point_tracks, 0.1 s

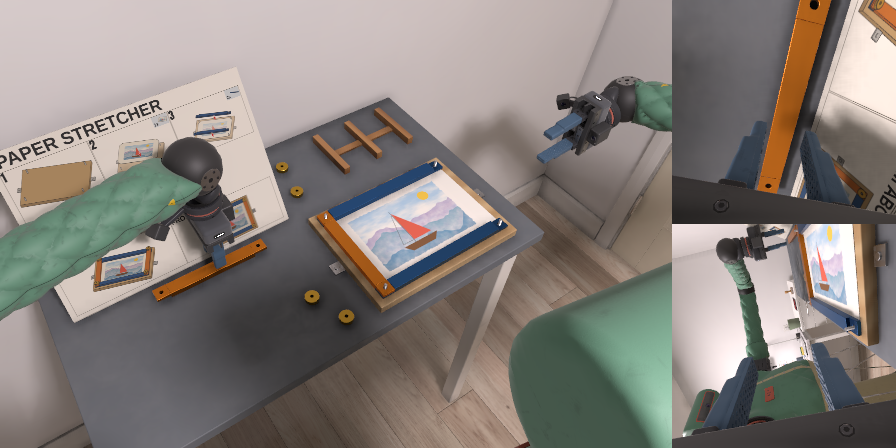R 394 -146 1048, -83 47 -29, 7 61 79, 50. L -214 51 994, -1 65 76, -55 -64 54, 32. Base. Camera 1640, 1 -65 -76
0: (592.9, 117.3, 1.083)
1: (552.0, 130.4, 1.021)
2: (543.4, 157.6, 1.076)
10: (201.6, 206.1, 0.903)
11: (207.0, 242.1, 1.008)
12: (219.8, 261.9, 0.980)
base: (0.000, 0.000, 0.000)

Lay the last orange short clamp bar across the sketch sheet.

0: (592.7, 117.4, 1.085)
1: (551.9, 130.4, 1.022)
2: (543.3, 157.6, 1.077)
10: (216.1, 206.2, 0.924)
11: (219.5, 241.2, 1.030)
12: (233.1, 261.2, 1.001)
base: (0.000, 0.000, 0.001)
